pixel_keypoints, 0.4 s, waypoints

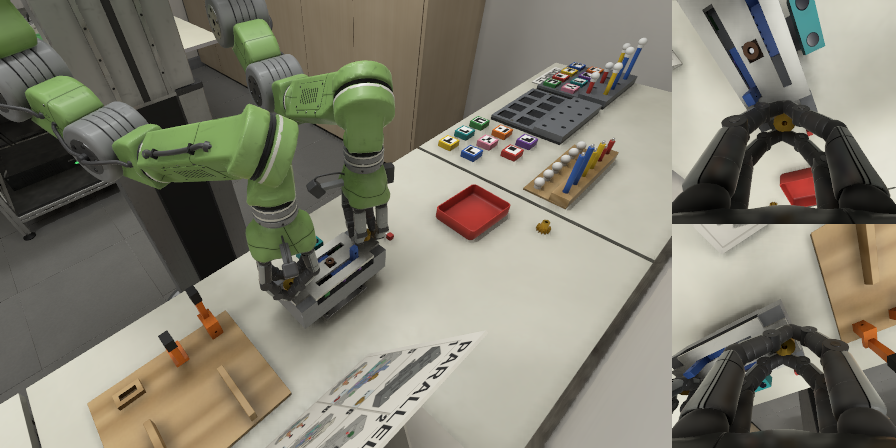R -71 93 602, 5 72 69, -95 24 -18, 0, tips 20 3 142, 18 9 148, -18 3 145, -18 -6 146. L 50 15 674, 6 72 69, -28 -65 70, 0, tips 19 4 146, 18 -5 147, -18 -5 146, -18 2 145. Base. Camera 582, -6 -72 -69

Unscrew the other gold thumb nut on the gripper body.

R443507500458579507452593493t499521485i500454463m500461468r500542466 L527430500522508495532514504t499470479i500543464m500540467r500461468 B500500500
